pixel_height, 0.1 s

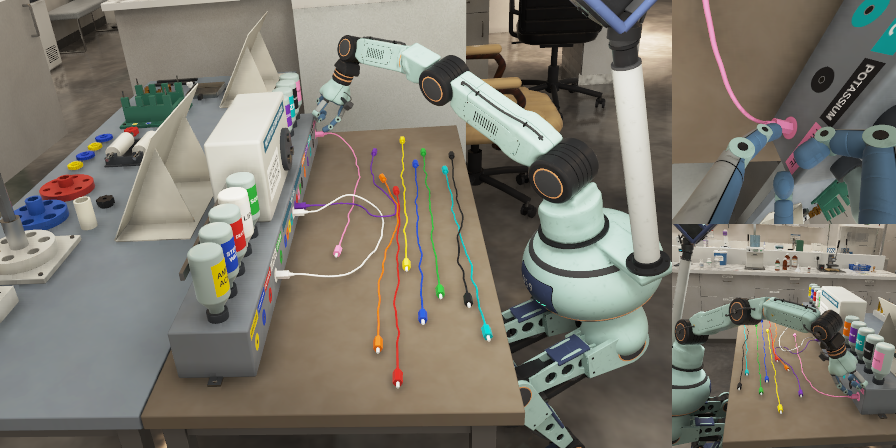R -103 694 1953, -45 89 4, -89 -46 7, 17, tips 0 -11 151, 17 10 109, -17 9 109. Base. Camera 767, -4 47 88, 100 9 0

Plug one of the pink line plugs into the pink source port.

R318124074500500502501t500525487i500500500m500500500 B500500500
